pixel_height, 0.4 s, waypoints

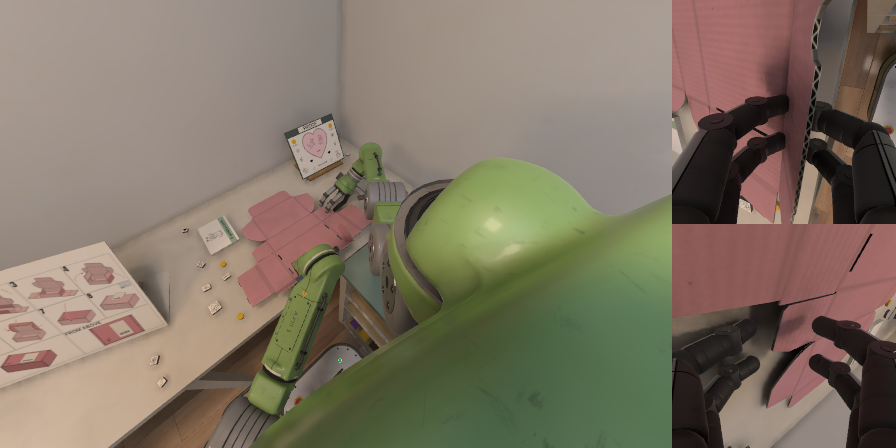R -28 700 584, -61 73 -32, -47 -65 -59, 44, tips 18 -29 146, 18 31 147, -18 30 147, -18 -30 146. L -95 658 287, -27 90 35, 60 44 -67, 0, tips 18 11 143, 18 -2 144, -18 -4 144, -18 9 144. Base. Head -41 54. Camera 736, 0 82 58, 100 0 0

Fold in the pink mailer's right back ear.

R325208035500500500503t500497501i500500500m500500500r500500500 L305270075500500500500t500484492i500527482m500529481r500473485 B500500500
